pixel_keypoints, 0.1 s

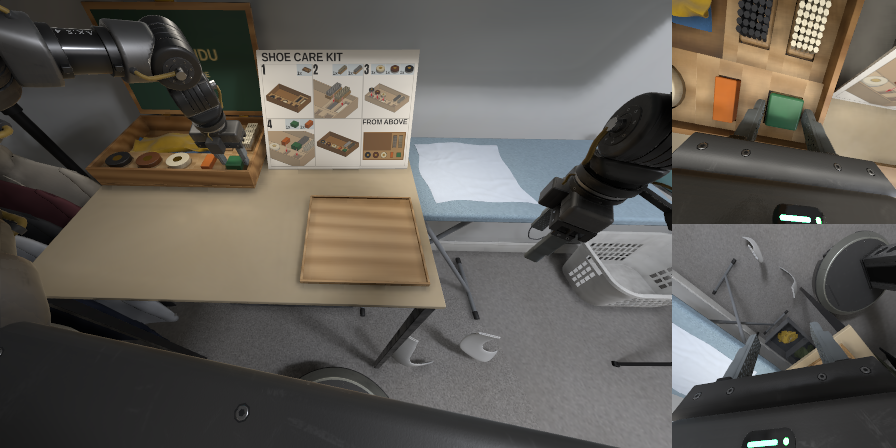R 362 26 434, 0 61 79, -56 65 -51, 70. L -281 -177 669, 1 39 92, 100 2 -2, 52. Base. Head 10 52. Camera 1379, 0 -62 -79

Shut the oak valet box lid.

R755448500 L370338451407388463380391462 B500500500
